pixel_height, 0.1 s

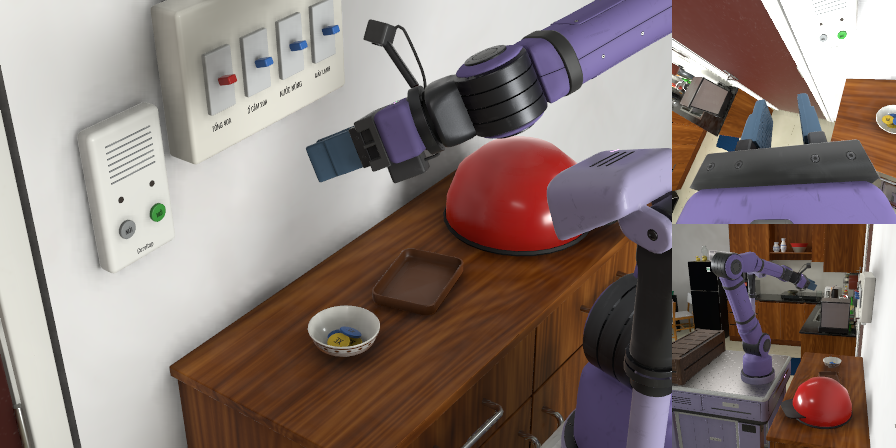R -32 527 1031, -92 39 9, 22 30 93, 34. Camera 941, -2 51 86, 100 5 0

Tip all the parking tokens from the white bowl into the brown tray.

R341162385488505487500
